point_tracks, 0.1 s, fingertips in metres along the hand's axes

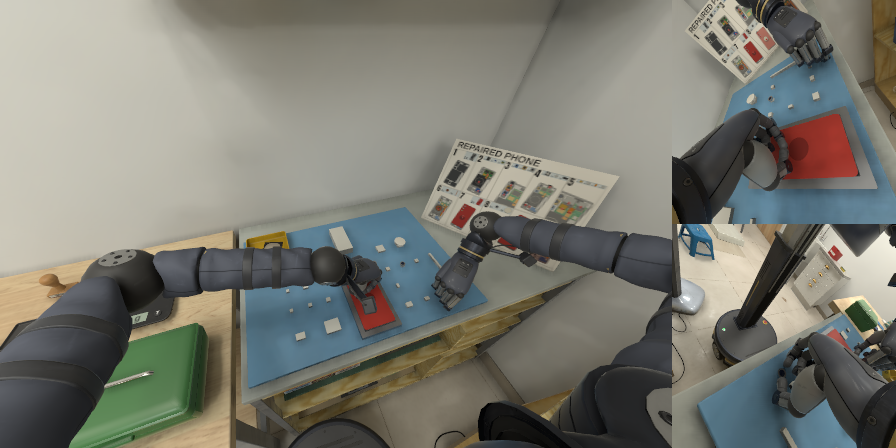R 305 209 607, -3 76 65, -66 47 -58, 8, tips 17 30 106, 18 63 108, 6 44 74, -10 40 66, -22 39 60. L 79 181 600, 3 72 70, -79 44 -43, 0, tips 17 -39 106, 20 -51 108, 7 -43 68, -10 -41 61, -21 -40 55. Base. Camera 1458, 0 -73 -68
0: (465.9, 273.1, 0.529)
1: (449.7, 296.8, 0.615)
2: (445.8, 303.8, 0.598)
3 thumb: (0.017, 0.030, 0.106)
4 index: (0.018, 0.063, 0.108)
5 middle: (0.006, 0.044, 0.074)
6 ring: (-0.010, 0.040, 0.066)
7 little: (-0.022, 0.039, 0.060)
10: (367.8, 264.2, 0.517)
11: (361.7, 292.6, 0.596)
12: (367.1, 288.4, 0.605)
13 thumb: (0.017, -0.039, 0.106)
14 index: (0.020, -0.051, 0.108)
15 middle: (0.007, -0.043, 0.068)
16 ring: (-0.010, -0.041, 0.061)
17 little: (-0.021, -0.040, 0.055)
base: (0.000, 0.000, 0.000)

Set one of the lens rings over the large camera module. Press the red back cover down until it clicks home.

0: (465.5, 273.9, 0.531)
1: (449.3, 297.3, 0.617)
2: (445.4, 304.3, 0.601)
4 index: (0.018, 0.063, 0.107)
7 little: (-0.021, 0.039, 0.060)
10: (367.7, 265.3, 0.519)
11: (361.6, 293.4, 0.599)
12: (367.0, 289.1, 0.608)
13 thumb: (0.018, -0.041, 0.105)
14 index: (0.020, -0.049, 0.107)
15 middle: (0.007, -0.043, 0.069)
